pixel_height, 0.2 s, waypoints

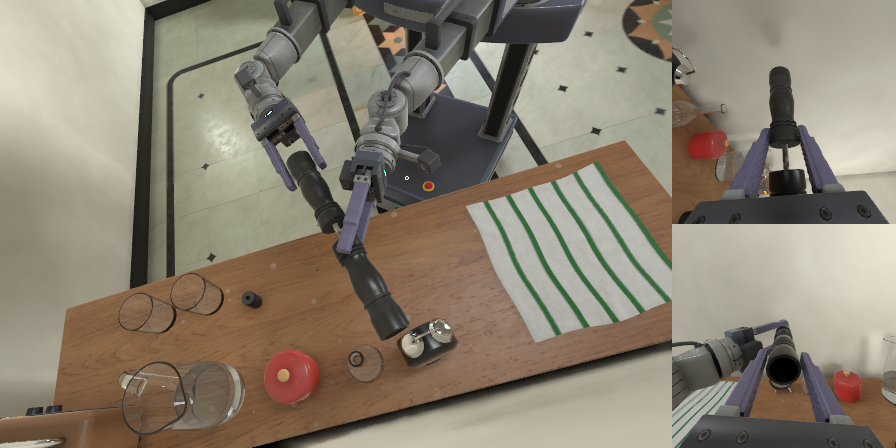R -136 428 299, 44 0 -90, -87 24 -43, 48. L -68 427 164, -28 0 -96, -1 -100 0, 40. Camera 723, -18 89 43, 98 20 0

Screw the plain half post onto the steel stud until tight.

R303171295449500604500 L348250295499499500490
